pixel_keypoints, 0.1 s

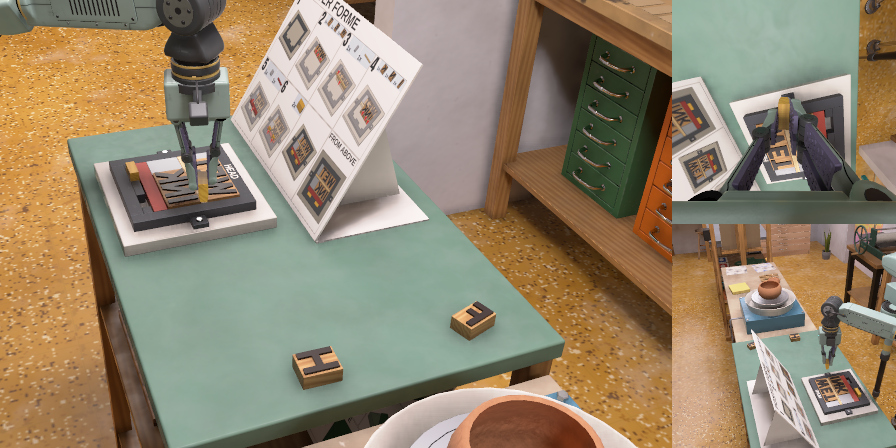R -189 -74 1190, -3 83 56, -99 6 -15, 13. Base. Camera 713, 4 -83 -55

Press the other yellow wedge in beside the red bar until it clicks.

R328294515341409513327410513 B500500500
